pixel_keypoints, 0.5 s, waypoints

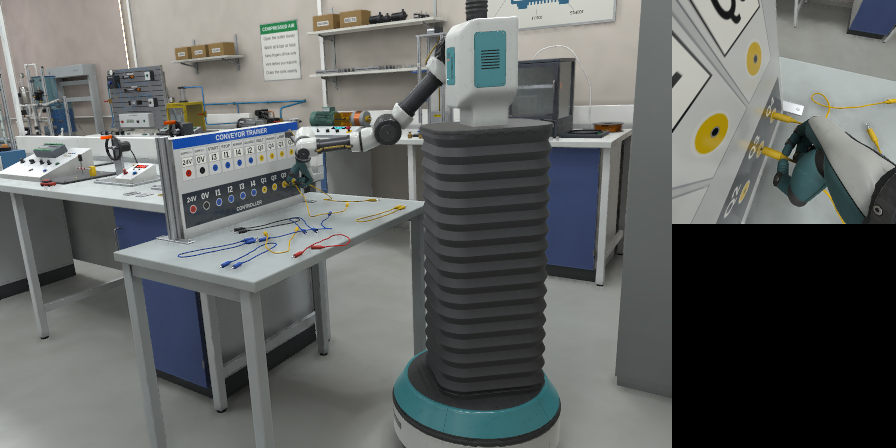R -175 -142 2195, -56 80 19, 56 20 81, 0, tips 18 36 105, 19 55 107, 6 43 71, -10 40 63, -21 39 57. Base. Camera 1256, -6 -97 -25

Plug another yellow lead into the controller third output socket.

R470406500452443500455444500t501508496i502490496m500500494r500500495l500501496 B500500500
